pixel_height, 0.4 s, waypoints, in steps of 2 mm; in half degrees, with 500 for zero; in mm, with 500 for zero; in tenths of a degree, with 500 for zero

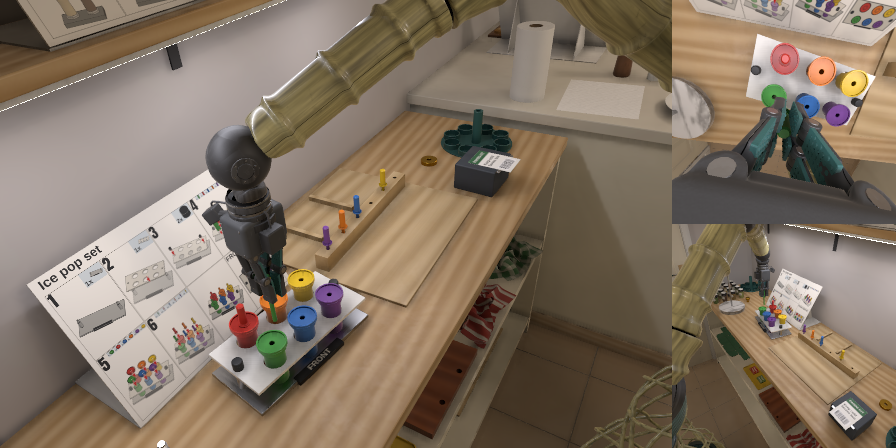R -156 544 616, 0 100 1, 65 -1 76, 8. Base. Camera 1616, -5 58 82, 100 8 0

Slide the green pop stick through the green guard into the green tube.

R261298529500500501492 B500500500
